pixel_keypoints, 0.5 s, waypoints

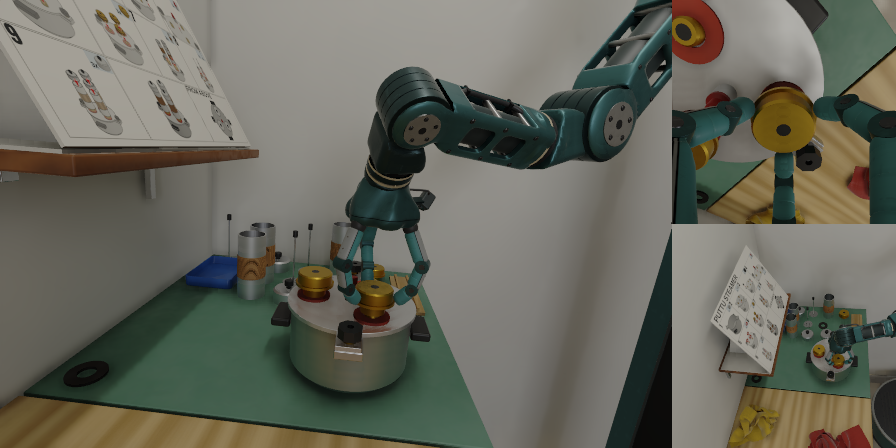R 53 89 477, -7 97 22, 14 23 -96, 55, tips 0 -36 152, 32 18 152, -30 17 152. Base. Camera 341, 7 -97 -22

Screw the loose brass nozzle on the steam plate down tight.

R546466501513585453563601556t500503500i497498500m502499500 B500500500
